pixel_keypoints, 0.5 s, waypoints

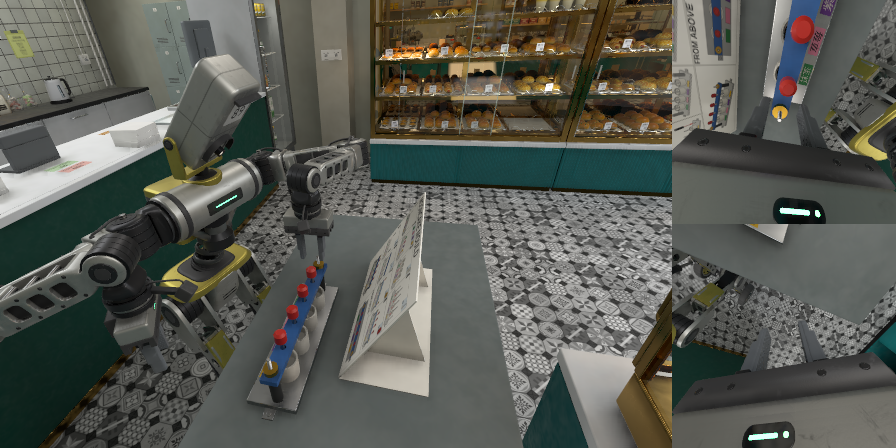R -311 229 594, 6 85 52, 36 47 -81, 39. L -60 77 856, 6 85 52, -97 -8 24, 39. Base. Camera 1529, -6 -85 -52

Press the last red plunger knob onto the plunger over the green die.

R299618501 L486426566479487561500489562 B500500500
